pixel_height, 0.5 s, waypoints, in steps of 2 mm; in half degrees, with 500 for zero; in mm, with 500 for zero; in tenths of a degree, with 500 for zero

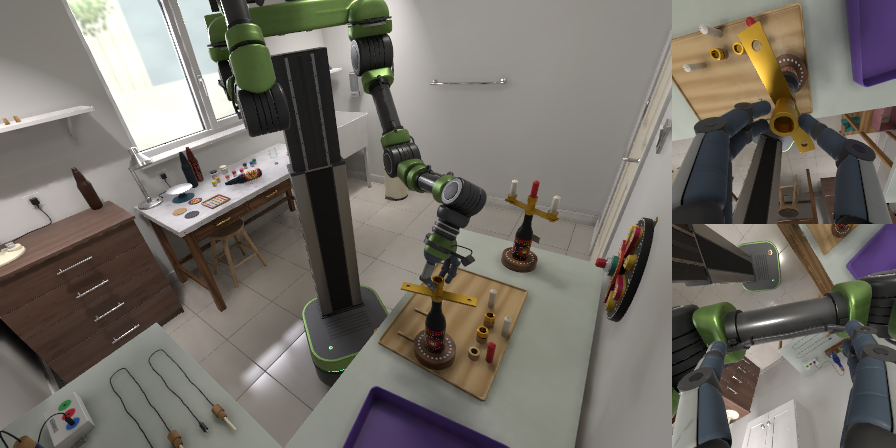R -241 34 903, 0 100 0, 28 0 -96, 126, tips 0 -75 146, 12 74 147, -12 74 147. L 193 595 616, 2 100 4, -83 4 -55, 30, tips 0 24 145, 12 -23 147, -12 -24 147. Base. Camera 1662, -7 53 85, 99 13 0

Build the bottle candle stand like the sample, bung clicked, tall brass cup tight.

R243056814500500500500 L437280534499445500501t500500500i500498500m500500500 B500500500
